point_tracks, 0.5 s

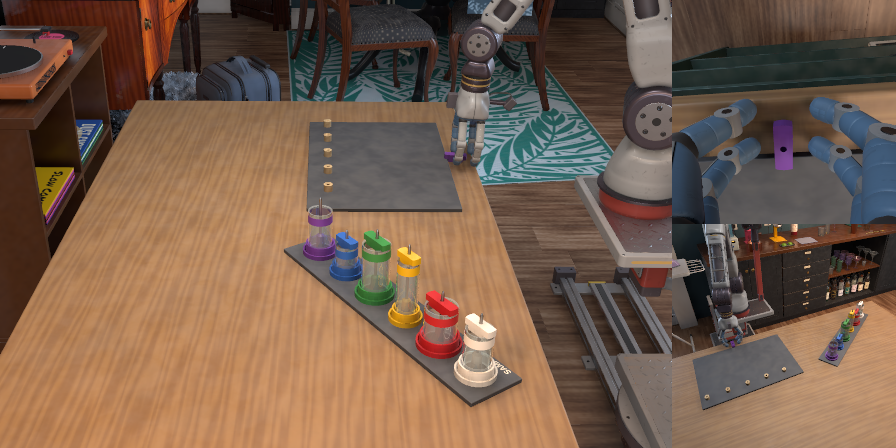R 278 -152 1846, -7 87 49, -3 49 -87, 42, tips 18 -29 147, 18 29 147, -18 29 147, -18 -29 147. Base. Camera 772, 1 -88 -48
0: (471.7, 100.3, 1.787)
1: (462.2, 146.7, 1.872)
2: (465.0, 158.5, 1.819)
3: (0.018, -0.029, 0.147)
4: (0.018, 0.029, 0.147)
5: (-0.018, 0.029, 0.147)
6: (-0.018, -0.029, 0.147)
base: (0.000, 0.000, 0.000)

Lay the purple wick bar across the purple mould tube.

0: (471.7, 100.2, 1.787)
1: (462.9, 149.3, 1.860)
2: (464.4, 155.6, 1.831)
3: (0.018, -0.013, 0.146)
4: (0.018, 0.014, 0.147)
5: (-0.018, 0.011, 0.145)
6: (-0.018, -0.011, 0.145)
